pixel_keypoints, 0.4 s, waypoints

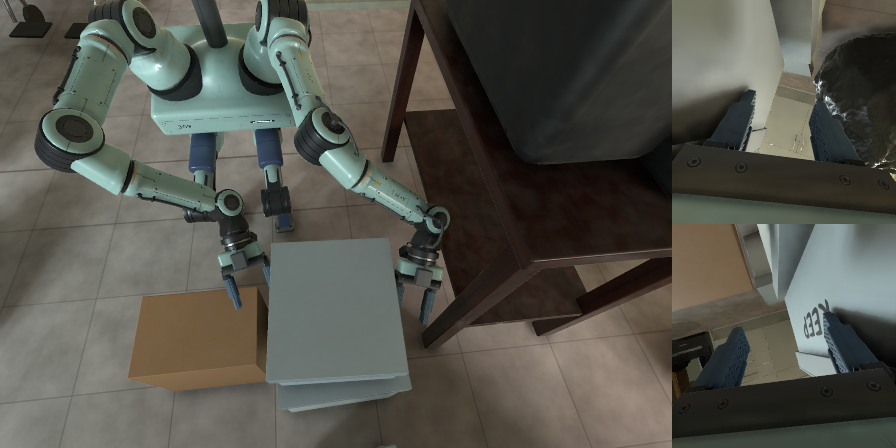R -186 170 813, 30 95 7, 95 -31 5, 79. L 166 206 791, -20 98 6, 98 20 7, 58. Camera 1194, 2 -51 -86

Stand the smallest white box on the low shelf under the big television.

R395548468401634466442599476 L565532518577611518541608508
